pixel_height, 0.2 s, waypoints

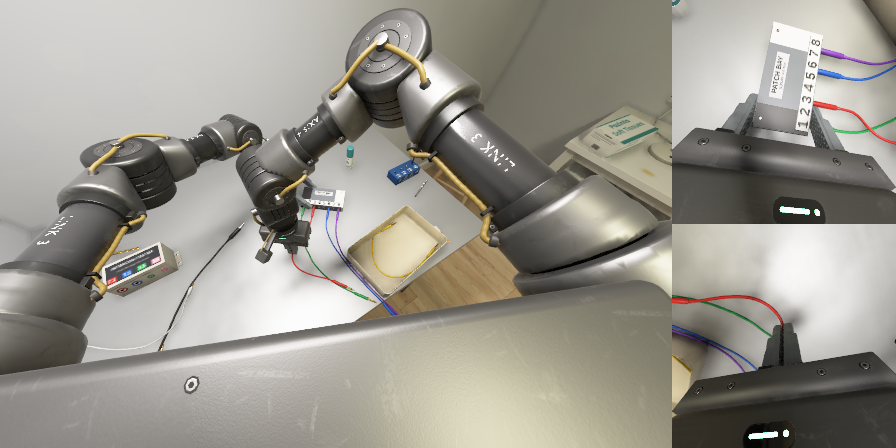R -119 560 264, 0 100 0, -99 0 14, 3. L -86 586 470, 61 79 -8, -14 1 -99, 70. Base. Head -8 58. Camera 607, 0 85 52, 100 0 0

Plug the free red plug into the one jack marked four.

R292254019500500500497 L309197014500500501490 B500500500 E500500
